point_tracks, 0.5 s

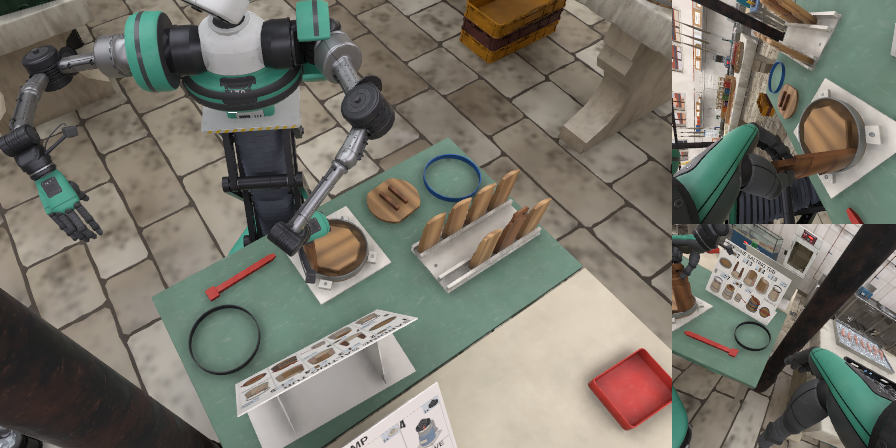R -596 -23 1216, 18 47 86, 48 73 -49, 96, tips 15 -12 123, 21 106 124, 4 106 125, -13 107 122, -28 104 102. L -72 26 1299, -30 13 95, -84 43 -33, 6, tips 15 -36 124, 23 -57 125, 6 -57 125, -10 -43 55, -22 -42 51. Base. Camera 1287, -3 -54 -84
0: (56.7, 187.4, 1.112)
1: (84.0, 196.8, 1.244)
2: (95.2, 231.2, 1.187)
3: (0.015, -0.012, 0.123)
4: (0.021, 0.106, 0.124)
5: (0.004, 0.106, 0.125)
6: (-0.013, 0.107, 0.122)
7: (-0.028, 0.104, 0.102)
10: (319.8, 227.3, 1.186)
11: (303.0, 235.1, 1.295)
12: (311.6, 230.7, 1.304)
13: (0.015, -0.036, 0.124)
14: (0.023, -0.057, 0.125)
15: (0.006, -0.057, 0.125)
16: (-0.010, -0.043, 0.055)
17: (-0.022, -0.042, 0.051)
base: (0.000, 0.000, 0.000)

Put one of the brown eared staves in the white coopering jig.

0: (56.8, 187.4, 1.112)
1: (84.0, 196.8, 1.244)
2: (95.3, 231.2, 1.187)
10: (319.8, 227.2, 1.186)
11: (301.4, 235.7, 1.294)
12: (313.0, 229.8, 1.306)
13: (0.015, -0.030, 0.124)
14: (0.023, -0.063, 0.125)
15: (0.006, -0.063, 0.125)
16: (-0.011, -0.042, 0.056)
